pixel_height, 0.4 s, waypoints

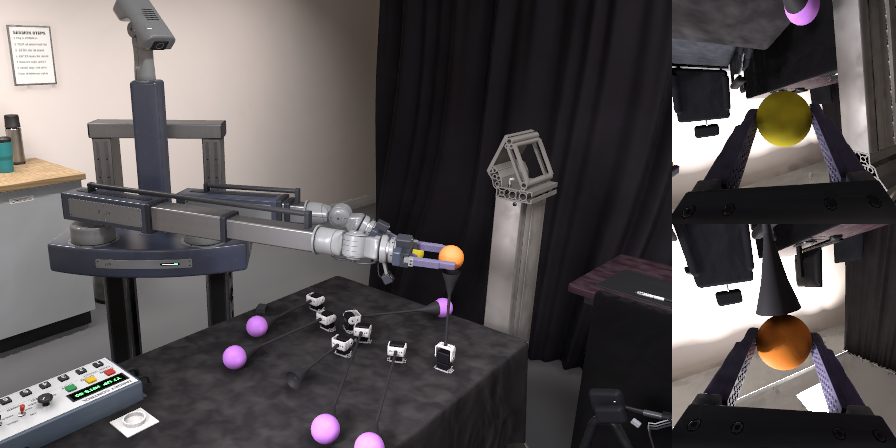R 285 492 1355, 97 4 -25, 25 -22 94, 58. L 233 580 1636, 89 40 -19, 21 0 98, 58. Camera 793, 0 29 96, 100 -1 0

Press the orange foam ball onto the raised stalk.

R451261290501501505490 L413252213501502500490
